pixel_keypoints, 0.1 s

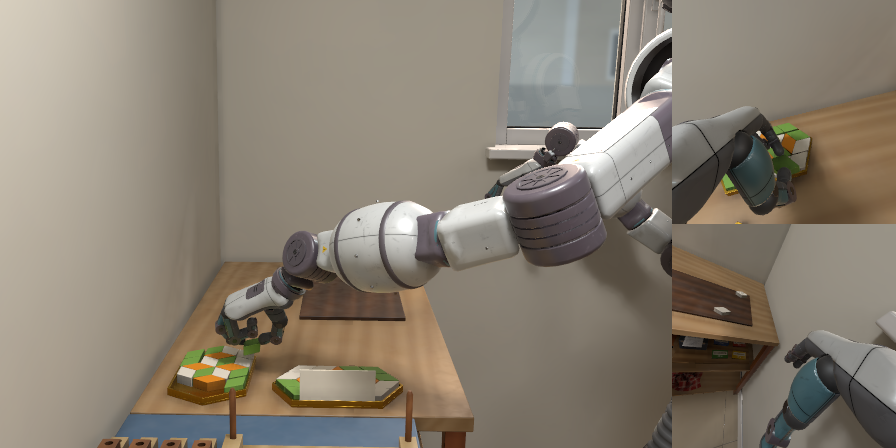R 497 -22 2056, -1 98 20, -83 -12 55, 119, tips 21 -14 152, 30 130 154, 6 130 155. L -163 233 1410, -3 84 55, 100 -1 6, 12, tips 24 -35 133, 26 -79 136, 9 -55 79. Base. Camera 1384, 1 -98 -20

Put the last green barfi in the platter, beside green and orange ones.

R677424500698491500651483500t500500500 L391623450400698452390697453t501493497i501507496m500500500 B500500500
